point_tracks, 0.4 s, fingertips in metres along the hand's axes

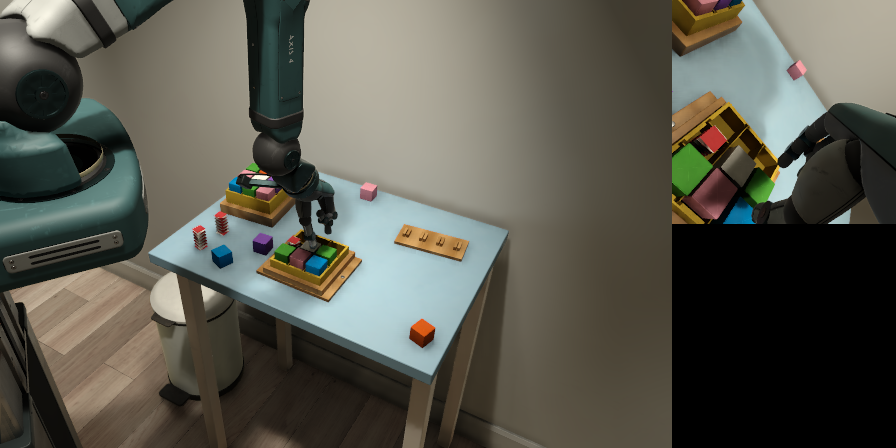R -30 19 1073, 11 89 44, 48 -44 76, 26, tips 14 18 125, 15 75 126, 7 43 72. Base. Camera 743, 2 -81 -59
0: (311.3, 174.5, 1.021)
1: (313.3, 238.8, 1.056)
2: (325.3, 227.8, 1.091)
3 thumb: (0.014, 0.018, 0.125)
4 index: (0.015, 0.075, 0.126)
5 middle: (0.007, 0.043, 0.072)
base: (0.000, 0.000, 0.000)

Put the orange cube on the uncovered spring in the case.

0: (347.2, 198.3, 0.975)
1: (350.2, 264.9, 1.009)
2: (364.5, 253.4, 1.040)
3 thumb: (0.014, 0.019, 0.125)
5 middle: (0.007, 0.043, 0.074)
